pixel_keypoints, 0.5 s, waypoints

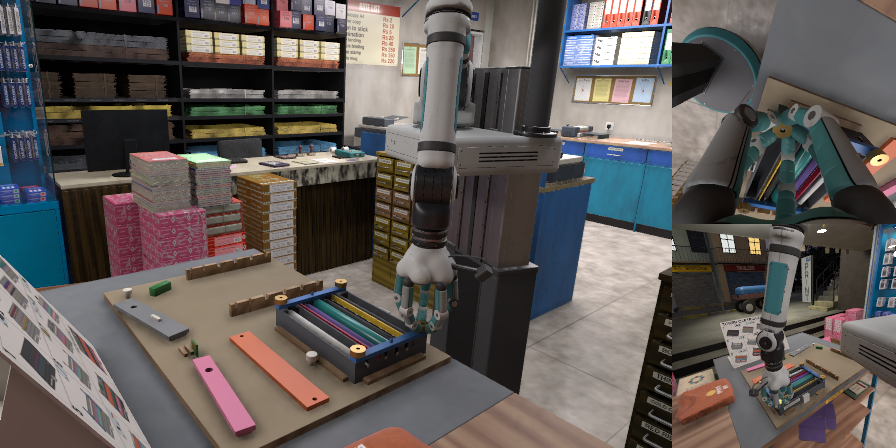R 155 177 882, -3 96 28, -100 0 -8, 18, tips 0 -18 146, 13 -10 145, 11 11 146, -5 16 146, -18 -2 146. Base. Camera 485, 2 -96 -27

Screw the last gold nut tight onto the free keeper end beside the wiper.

R590551501597644501574644500t500498501i501500500m501501500r499501501l499499500 B500500500
